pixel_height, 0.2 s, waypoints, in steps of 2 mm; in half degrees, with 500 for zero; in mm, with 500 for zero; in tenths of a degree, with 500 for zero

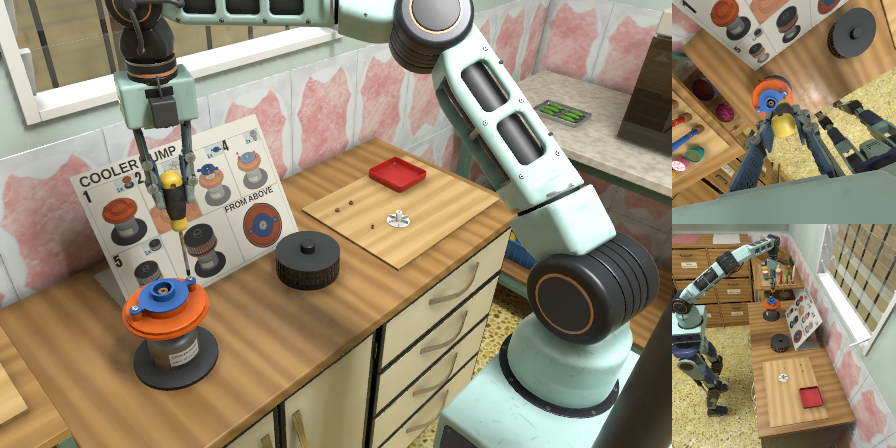R -234 449 697, -1 100 1, 90 0 44, 31. Base. Camera 1637, 2 59 81, 100 -3 0

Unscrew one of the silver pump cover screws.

R172190594500554500491 B500499500
